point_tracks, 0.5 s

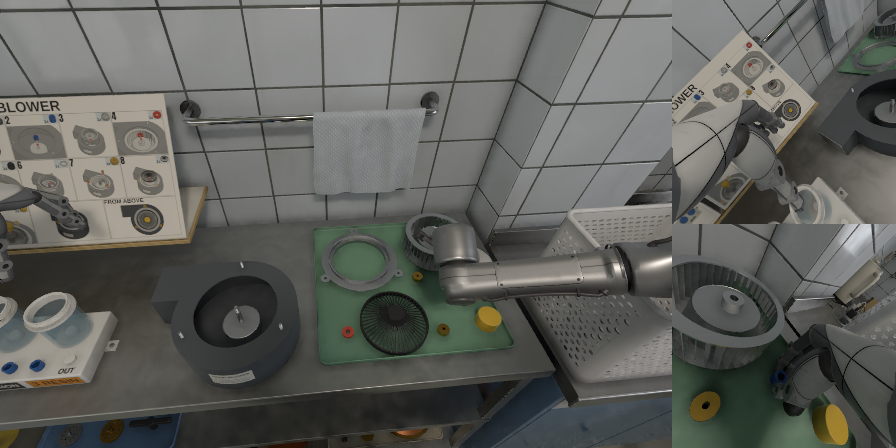R 303 142 782, 0 73 68, 85 -36 39, 14, tips 16 33 134, 25 65 135, 7 62 135, -11 44 65. L -480 37 521, 0 72 69, -26 67 -70, 104, tips 9 10 133, 25 -112 135, 6 -113 135, -11 -113 131. Base. Camera 663, 0 -73 -69
0: (472.2, 247.8, 0.700)
1: (452.8, 283.7, 0.775)
2: (462.5, 277.7, 0.788)
3: (0.016, 0.033, 0.134)
4: (0.025, 0.065, 0.135)
5: (0.007, 0.062, 0.135)
6: (-0.011, 0.044, 0.065)
10: (-12.1, 187.0, 0.438)
11: (6.1, 274.8, 0.478)
12: (74.3, 220.5, 0.564)
13: (0.009, 0.010, 0.133)
14: (0.025, -0.112, 0.135)
15: (0.006, -0.113, 0.135)
16: (-0.011, -0.113, 0.131)
base: (0.000, 0.000, 0.000)

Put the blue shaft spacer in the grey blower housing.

0: (463.5, 239.6, 0.672)
1: (447.5, 277.2, 0.748)
2: (451.7, 272.2, 0.759)
3: (0.017, 0.045, 0.131)
4: (0.024, 0.060, 0.134)
5: (0.006, 0.056, 0.133)
6: (-0.011, 0.046, 0.060)
